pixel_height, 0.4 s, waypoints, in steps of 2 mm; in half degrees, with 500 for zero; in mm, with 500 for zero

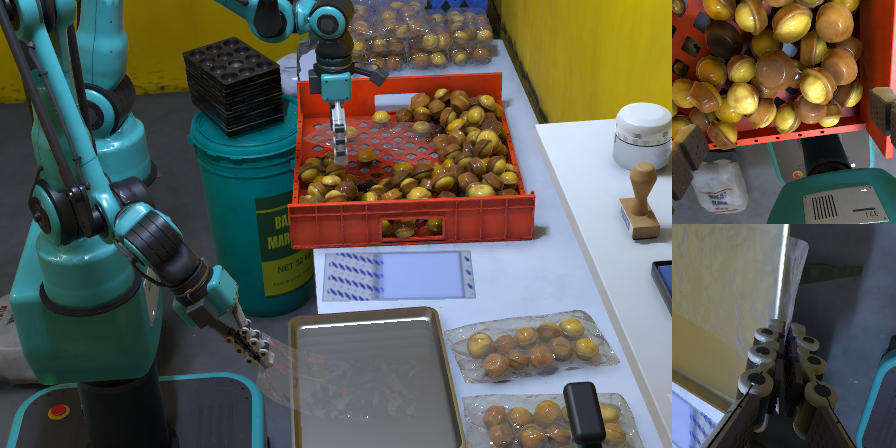R -168 1099 1299, 53 85 -3, -85 53 5, 1. L -44 1015 1784, 0 100 0, 6 0 -100, 116. Camera 1919, -3 55 83, 100 5 0

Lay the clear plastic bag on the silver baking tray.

R255357409500500500542 L338145452500500500500
